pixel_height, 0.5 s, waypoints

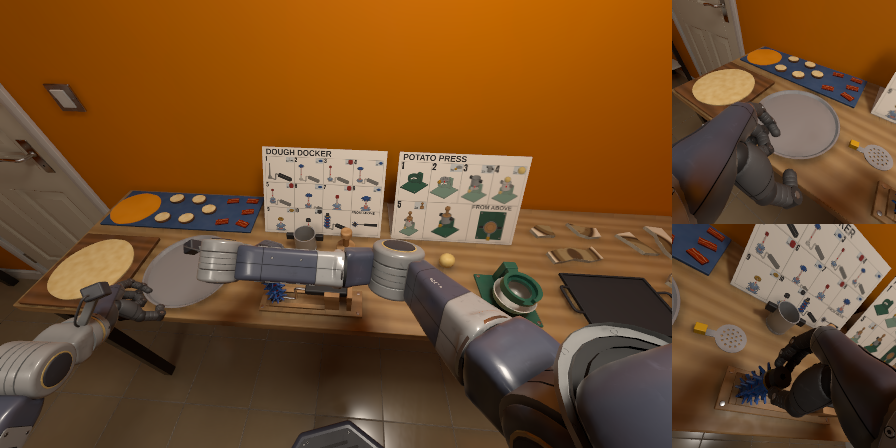R -167 550 362, 0 100 0, 32 0 95, 25, tips 16 27 124, 24 67 125, 6 68 125, -10 43 56, -22 42 51. L -396 525 275, 40 79 46, 75 1 -67, 29, tips 16 -16 107, 16 -77 107, 6 -44 74, -10 -40 66, -22 -39 60. Base. Head -12 46. Camera 695, 0 72 70, 100 0 0

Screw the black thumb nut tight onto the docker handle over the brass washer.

R269272145500424499508t500496500i500504500m500504500r500498504l500499504 L158298170500500500499t500500500i500500500m500500499r500500500l500500500 B500500500
